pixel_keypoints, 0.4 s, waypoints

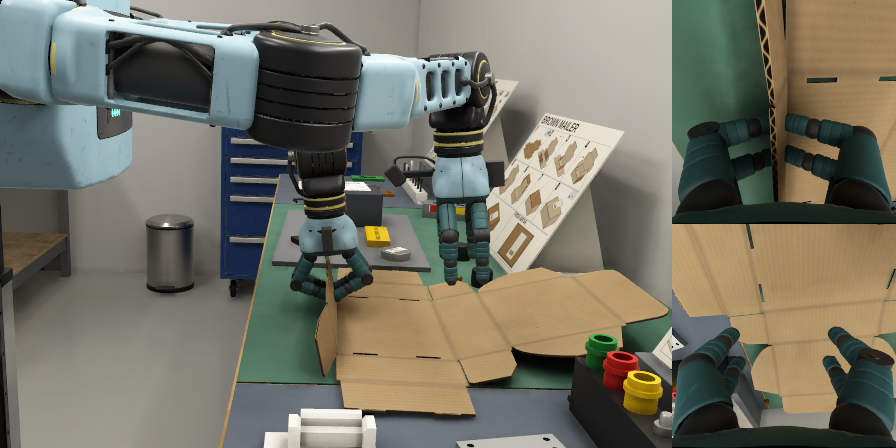R 159 45 902, 7 97 21, 8 -22 97, 92, tips 18 -54 131, 19 54 131, -19 54 132, -19 -54 132. L -2 116 1054, 9 97 22, 100 -9 -1, 0, tips 19 6 107, 19 -7 108, -19 -7 108, -19 6 107. Base. Camera 357, 4 -97 -22

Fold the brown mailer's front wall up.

R621411500629572498621535503t500501500i500500500m500500500r500500500 L475501490490619492477621490t500496497i500507494m500507495r500493494 B500500500
